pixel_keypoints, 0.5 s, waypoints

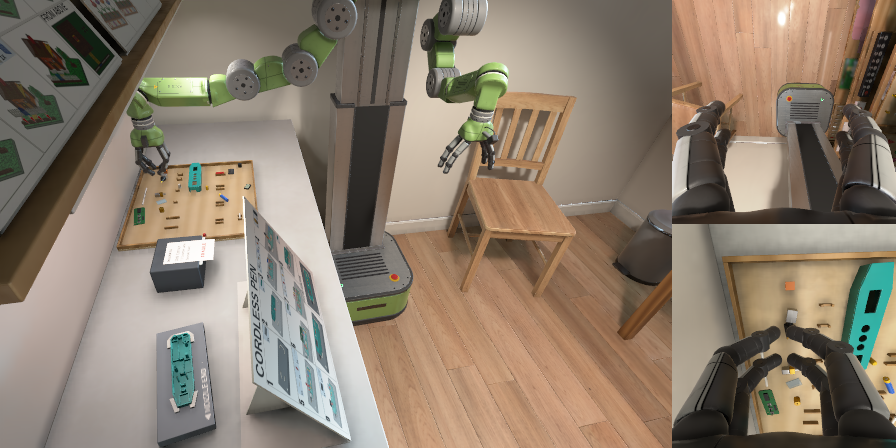R -589 -182 1238, -5 77 63, 97 -10 20, 6, tips 19 -11 147, 18 11 147, -18 11 147, -18 -11 147. L 398 -181 1155, -5 77 63, -97 11 -21, 126, tips 18 74 147, 18 -74 147, -18 -74 147, -18 74 147. Base. Camera 734, 5 -77 -63

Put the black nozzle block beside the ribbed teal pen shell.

R313364512321413512326414510t500500500i500500500m500500500r500499499 L639356500 B500500500
